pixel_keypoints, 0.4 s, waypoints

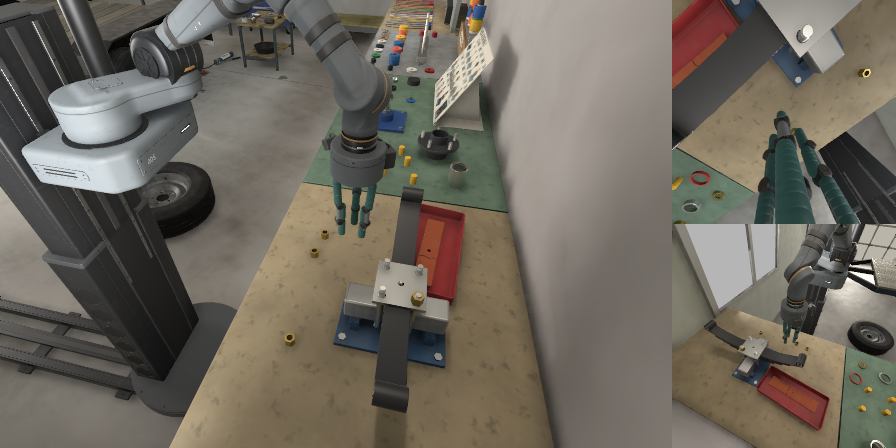R 36 5 769, -2 74 68, -19 66 -73, 34. Base. Camera 669, 2 -73 -68

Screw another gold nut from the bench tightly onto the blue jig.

R506436575496490561512509575
